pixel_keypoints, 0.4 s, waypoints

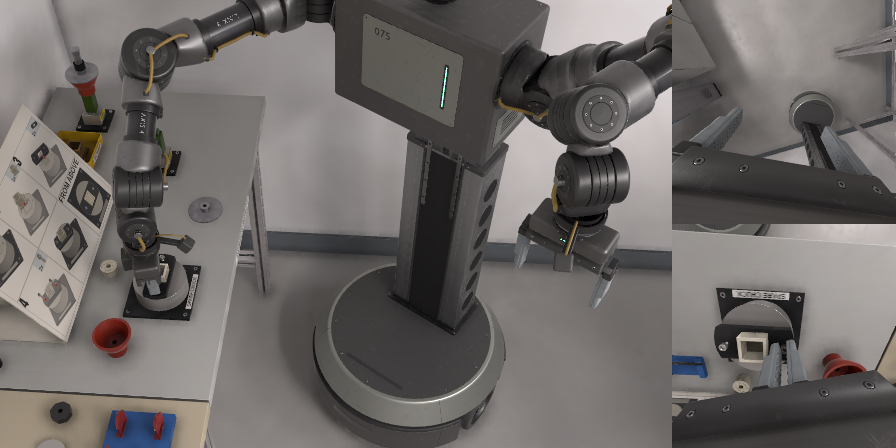R -369 124 1659, -1 66 75, 22 74 -64, 9. L 321 78 1189, 0 65 76, -80 -46 39, 110. Camera 1413, 0 -65 -76

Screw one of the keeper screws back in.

R308535500320585499317596502 L737498500679547500760612500
